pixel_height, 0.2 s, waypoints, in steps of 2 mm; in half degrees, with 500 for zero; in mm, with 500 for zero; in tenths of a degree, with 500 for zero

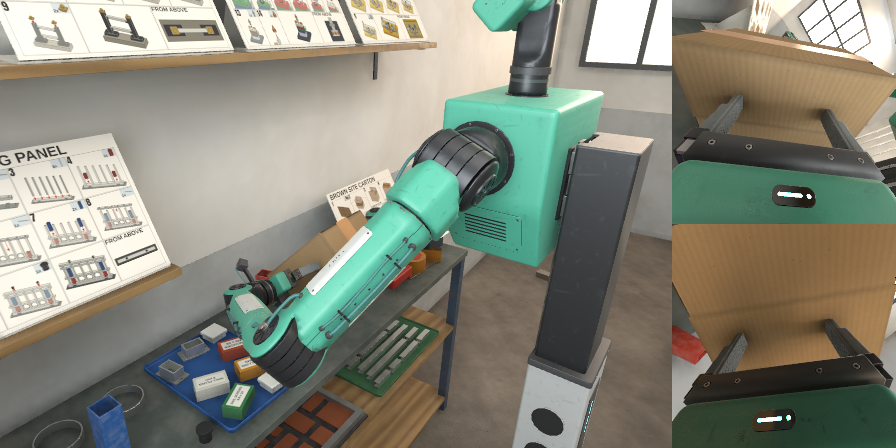R 32 620 1297, -52 7 -85, 60 -68 -43, 110. L -87 620 1121, 63 8 78, 60 -68 -42, 110. Base. Camera 1619, 0 39 92, 100 -1 0

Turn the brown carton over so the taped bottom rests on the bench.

R345248498483504479500 L302275498486496476501 B500500500
